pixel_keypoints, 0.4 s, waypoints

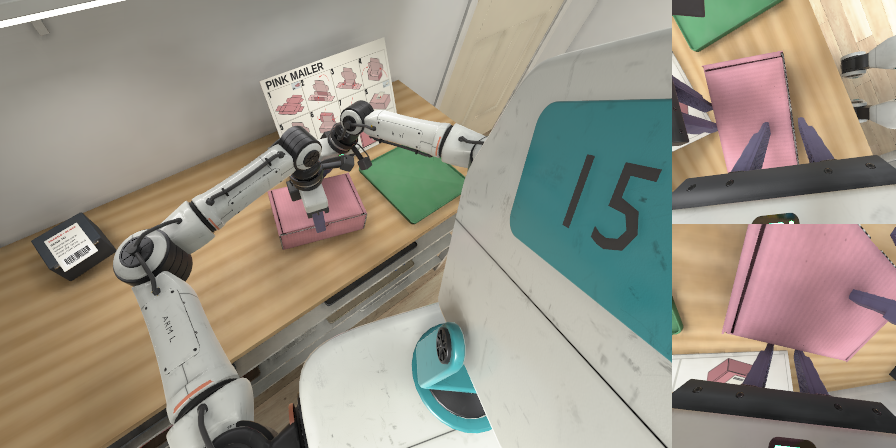R -65 -132 901, -44 40 81, -76 31 -57, 38. L -48 -16 788, 6 46 88, 31 83 -46, 52. Base. Camera 744, 3 -54 -84

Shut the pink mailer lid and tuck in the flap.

R494394500485426503467434497 L474451509484507506477477504 B500500500
